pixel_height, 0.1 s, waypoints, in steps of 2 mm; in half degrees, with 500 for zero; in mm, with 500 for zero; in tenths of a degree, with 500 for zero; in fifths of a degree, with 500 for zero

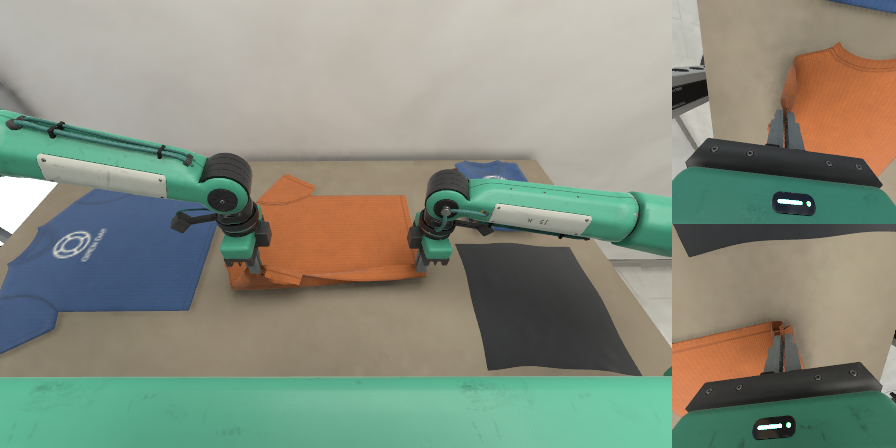R 197 555 310, -1 99 -13, 1 -13 -99, 4. L -165 490 273, 0 99 -12, -2 12 99, 4. Base. Head 0 52. Camera 1407, 0 79 61, 100 0 0

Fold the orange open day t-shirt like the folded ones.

R419258427492500500496 L257242465490500500496 B500501500 E501500
